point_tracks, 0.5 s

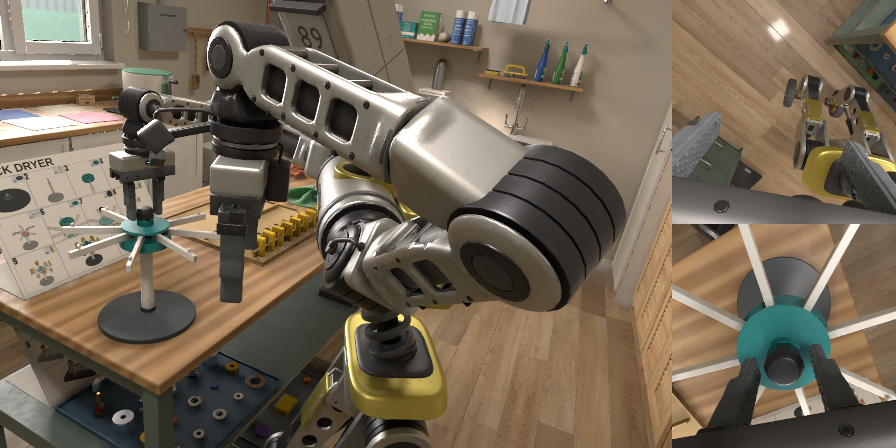R -382 -26 972, -11 92 37, -64 22 -74, 46. L -103 41 523, -11 92 37, -4 -38 93, 110. Base. Camera 631, 11 -92 -37
0: (141.8, 151.3, 0.927)
1: (158.6, 206.7, 0.996)
2: (128.2, 213.2, 0.947)
10: (244.4, 151.9, 0.478)
11: (247.3, 236.4, 0.583)
12: (229.5, 291.5, 0.463)
base: (0.000, 0.000, 0.000)

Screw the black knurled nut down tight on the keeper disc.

0: (141.9, 151.1, 0.927)
1: (143.1, 204.0, 0.999)
2: (144.6, 215.9, 0.944)
10: (244.6, 151.7, 0.478)
11: (247.4, 236.3, 0.583)
12: (229.6, 291.4, 0.463)
